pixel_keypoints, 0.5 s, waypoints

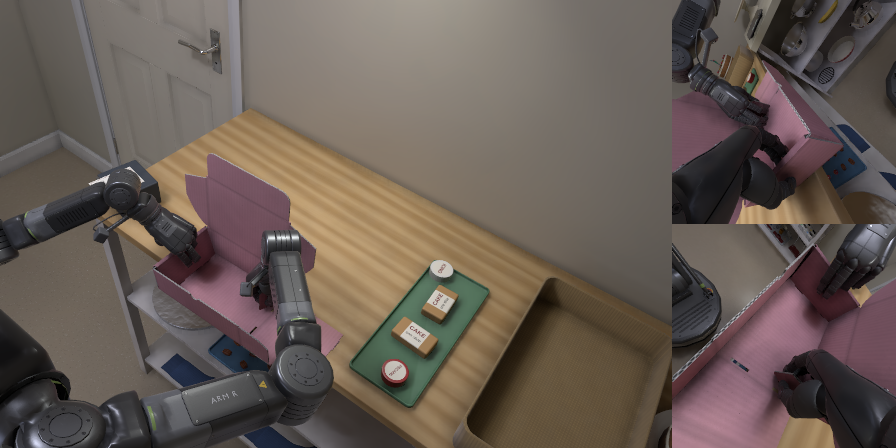R -141 181 1229, 29 75 60, -78 -19 60, 14, tips 21 59 114, 21 77 125, 3 98 122, -12 109 121, -27 103 103. L -360 76 1278, 6 45 89, -83 -48 30, 17, tips 15 -32 123, 24 -64 125, 6 -63 124, -10 -41 58, -22 -41 52. Base. Camera 1893, 9 -71 -70

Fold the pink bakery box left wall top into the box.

R418570512442628509435625503t500509494i500494500m503499504r499498501l500501500 L328510507344543503350550506t502484495i499510498m499509497r500499501l500500501 B500500500
